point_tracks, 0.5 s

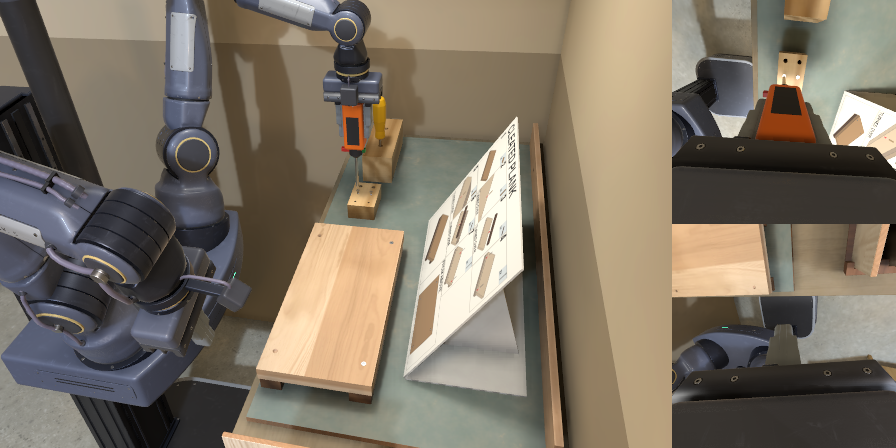R -164 137 715, 12 56 82, -20 82 -54, 0. L 39 -194 1203, 6 79 61, 97 9 -21, 42. Base. Camera 798, -6 -79 -61
0: (166.7, 287.9, 0.617)
1: (204.4, 326.4, 0.720)
2: (199.1, 341.3, 0.710)
10: (351.5, 74.7, 1.130)
11: (368.6, 130.3, 1.196)
12: (339.4, 128.5, 1.210)
base: (0.000, 0.000, 0.000)

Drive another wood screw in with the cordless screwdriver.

0: (166.5, 287.9, 0.617)
1: (204.3, 326.0, 0.720)
2: (198.8, 341.8, 0.709)
10: (351.1, 79.1, 1.135)
11: (365.9, 134.0, 1.203)
12: (341.5, 132.5, 1.214)
